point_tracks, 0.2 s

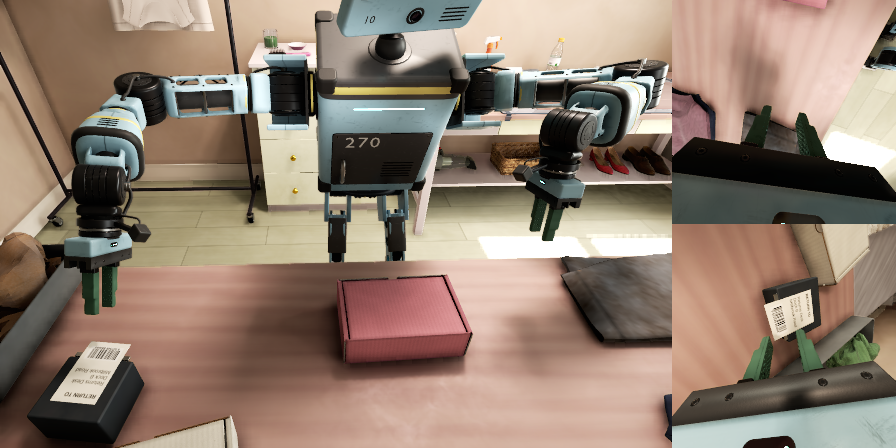R -415 140 674, -5 99 9, -6 8 -99, 34. L 428 14 795, 0 90 43, -8 -43 90, 36. Base. Camera 687, 1 -79 -61
0: (99.6, 235.1, 0.663)
1: (109.4, 298.3, 0.701)
2: (89.0, 307.3, 0.647)
10: (555.1, 174.2, 0.744)
11: (533.5, 223.8, 0.820)
12: (548.6, 235.6, 0.770)
base: (0.000, 0.000, 0.000)

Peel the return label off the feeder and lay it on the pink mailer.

0: (102.1, 246.9, 0.671)
1: (111.7, 308.9, 0.708)
2: (91.6, 318.6, 0.654)
10: (555.0, 174.3, 0.744)
11: (533.4, 223.9, 0.820)
12: (548.5, 235.7, 0.770)
